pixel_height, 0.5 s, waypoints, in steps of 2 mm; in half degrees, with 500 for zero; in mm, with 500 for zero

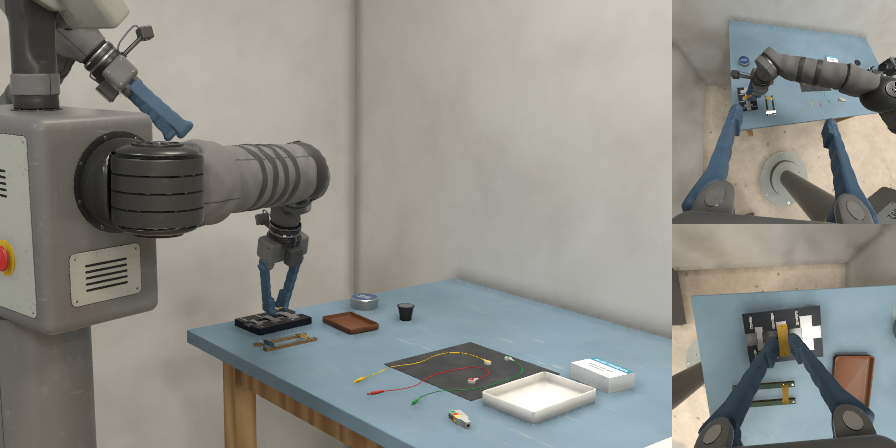R -123 520 1861, -13 96 26, 74 -8 67, 15. L -287 145 1686, 69 71 15, 33 -13 -94, 124. Camera 1387, 0 18 98, 100 0 0

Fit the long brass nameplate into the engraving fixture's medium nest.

R274309428488497490496
